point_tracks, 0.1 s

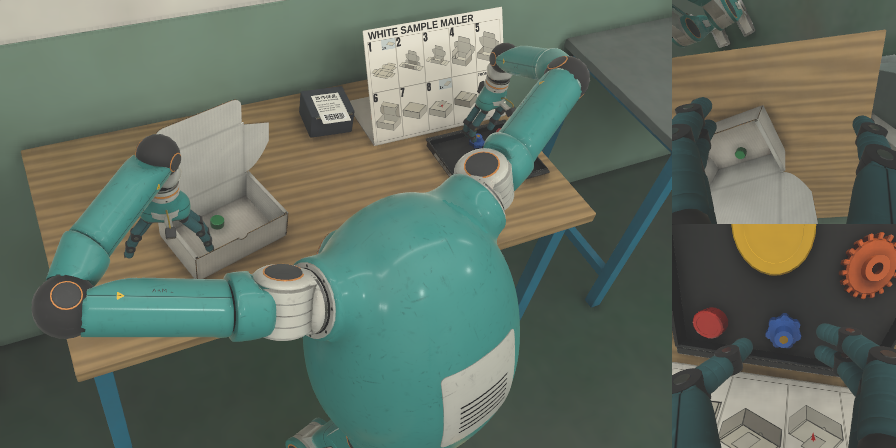R 390 -252 1970, -10 66 74, -79 41 -47, 59, tips 0 -39 145, 12 38 146, -12 37 147. L -317 42 1398, -9 67 74, -96 13 -23, 126, tips 0 76 146, 12 -74 147, -12 -74 147. Base. Camera 2123, 10 -66 -75
0: (491.9, 93.8, 1.881)
1: (490.4, 124.2, 1.989)
2: (470.0, 134.4, 1.951)
3: (0.000, -0.039, 0.145)
4: (0.012, 0.038, 0.146)
5: (-0.012, 0.037, 0.147)
10: (163.2, 201.8, 1.309)
11: (129.0, 250.4, 1.381)
12: (207.0, 240.0, 1.415)
13: (0.000, 0.076, 0.146)
14: (0.012, -0.074, 0.147)
15: (-0.012, -0.074, 0.147)
base: (0.000, 0.000, 0.000)

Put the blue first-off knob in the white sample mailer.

0: (490.3, 99.6, 1.897)
1: (488.7, 129.8, 2.004)
2: (468.8, 139.7, 1.967)
4: (0.012, 0.037, 0.146)
10: (163.2, 201.7, 1.309)
11: (129.0, 250.3, 1.381)
12: (207.0, 239.9, 1.415)
13: (0.000, 0.075, 0.146)
14: (0.012, -0.074, 0.146)
